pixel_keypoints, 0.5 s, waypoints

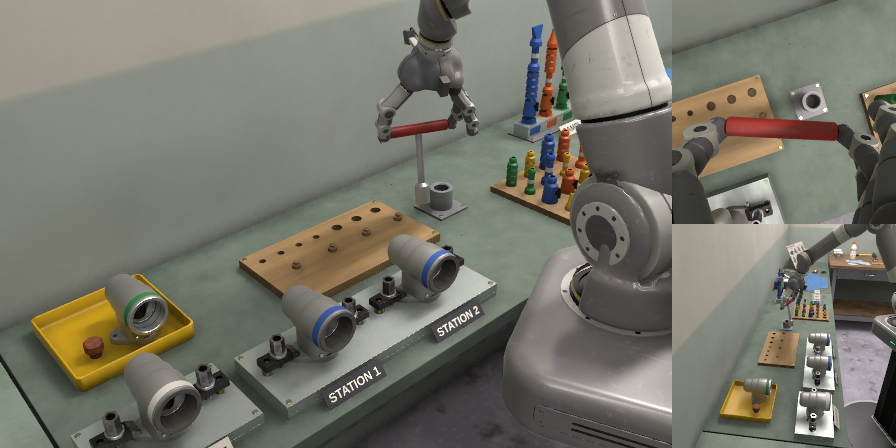R 158 -185 1359, -5 65 76, 95 -20 23, 113, tips 0 -71 176, 30 96 176, 0 65 178, -30 95 176. Camera 1567, -5 -86 -50

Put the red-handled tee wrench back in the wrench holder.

R636268534588347524630321545t500530500i500500500m500456495r500500500
